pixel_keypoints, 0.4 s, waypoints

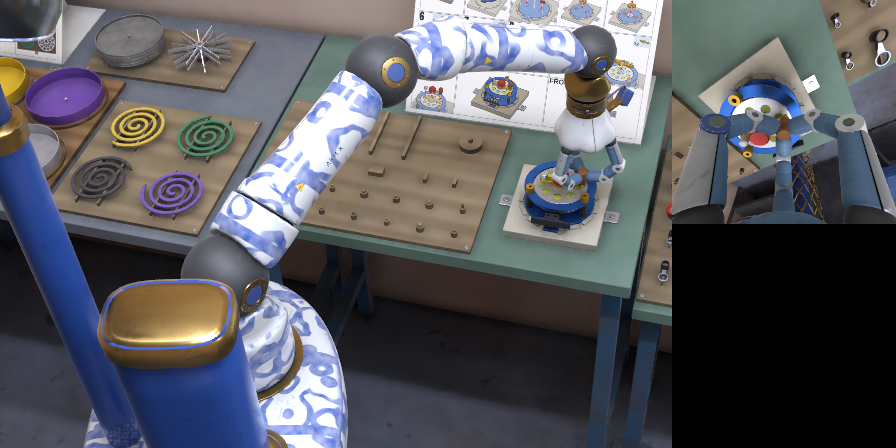R 389 -71 1766, 11 69 71, 17 69 -70, 10, tips 0 -14 131, 11 6 131, -11 6 131. Base. Camera 1317, -10 -69 -71

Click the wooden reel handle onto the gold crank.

R747349502740423503746445501t500497500i501501500m498502500 B500500500
